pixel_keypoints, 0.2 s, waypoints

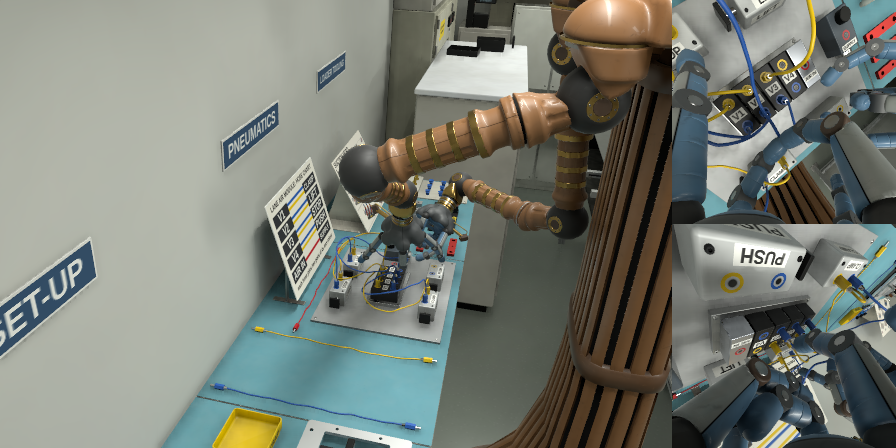R 242 90 1979, -59 78 -22, -44 -53 -73, 0, tips 0 29 136, 30 0 179, 0 -24 90, -30 1 179. L 201 105 1886, 8 66 75, 4 -75 66, 0, tips 0 7 163, 124 0 174, 1 -7 162, -116 0 177. Base. Camera 1071, 2 -90 -44

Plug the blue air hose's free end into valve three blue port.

R596497500576543500574539500t500508482i500501500m500502512r500500500 L565512500565544502565556499t500480481i505500497m499529470r500500500 B500500500
